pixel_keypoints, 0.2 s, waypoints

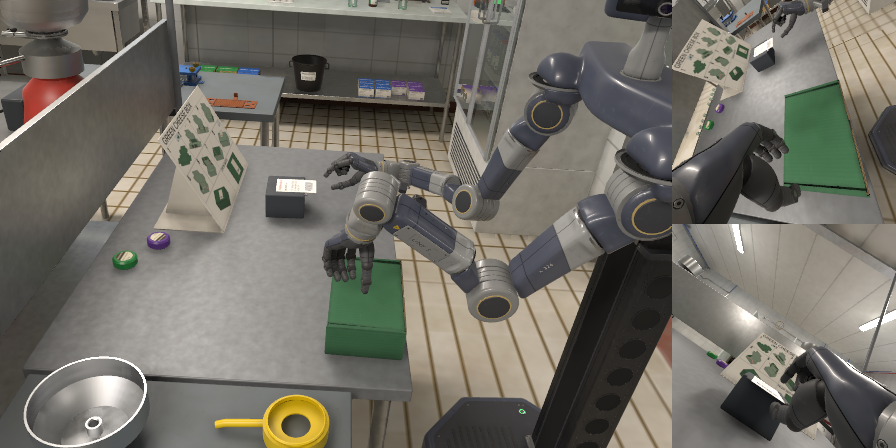R -12 -127 1619, -88 48 9, -44 -71 -56, 18, tips 15 24 124, 15 70 125, 6 44 74, -10 40 66, -22 39 59. L 42 111 1102, 5 93 37, 42 31 -85, 47, tips 15 -16 124, 21 -78 125, 4 -78 125, -13 -79 121, -28 -80 109. Base. Camera 840, 6 -85 -53

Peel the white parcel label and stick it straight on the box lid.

R531403500497438499493428502t500501500i500500500m500500500r500500500l500500500 L518498500529593498511571503t500501500i500500500m500501499r500500500l500500500 B500500500
